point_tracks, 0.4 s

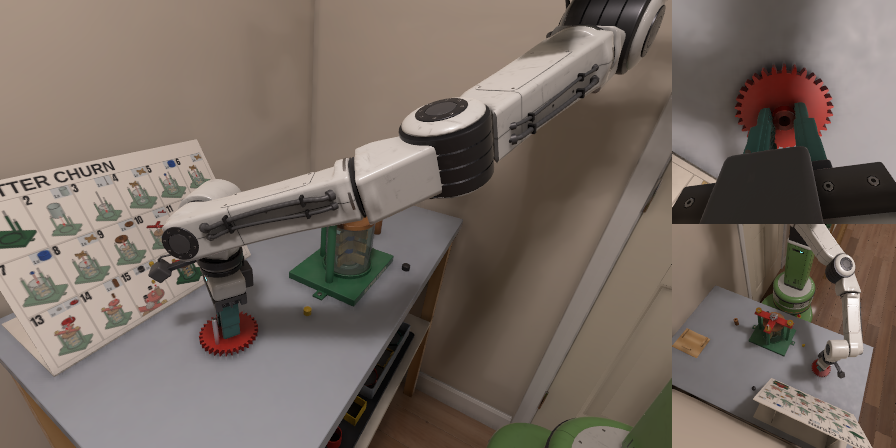R -190 177 598, -5 89 46, 51 42 -75, 23. Base. Camera 472, 6 -88 -46
0: (220.6, 266.8, 0.543)
1: (224.2, 315.3, 0.614)
2: (230.8, 330.9, 0.582)
base: (0.000, 0.000, 0.000)

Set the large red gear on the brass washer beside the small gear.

0: (233.8, 226.2, 0.540)
1: (235.9, 283.8, 0.601)
2: (242.9, 288.9, 0.590)
